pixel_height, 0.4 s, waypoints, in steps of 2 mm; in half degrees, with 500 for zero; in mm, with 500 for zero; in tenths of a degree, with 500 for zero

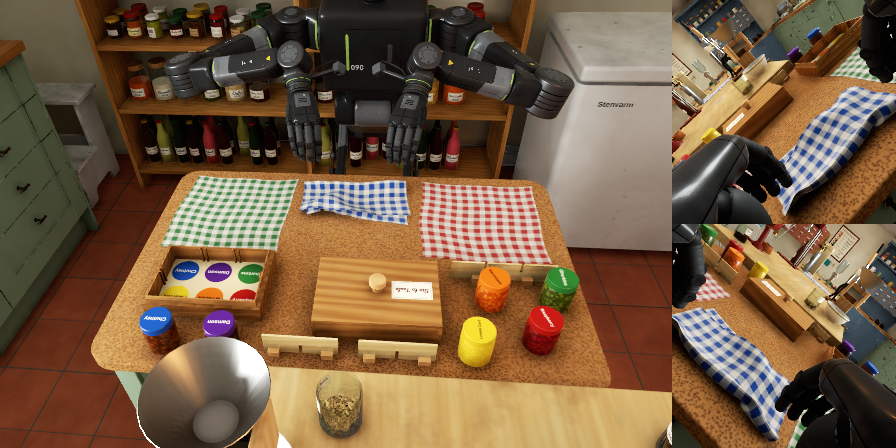R -74 662 1017, 5 97 -25, 15 -26 -95, 41, tips 15 19 124, 21 75 126, 4 75 126, -13 75 122, -27 77 109. L 118 663 998, -9 97 -24, 35 26 90, 42, tips 15 -18 125, 21 -75 125, 4 -75 125, -13 -75 122, -28 -77 109. Base. Camera 1590, -2 66 75, 100 3 0

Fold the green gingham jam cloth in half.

R314151464500500500499t500501500i500499500m500499500r500500500l500500500 L397154463500500500499t500499500i500501500m500500500r500500500l500500500 B500468500
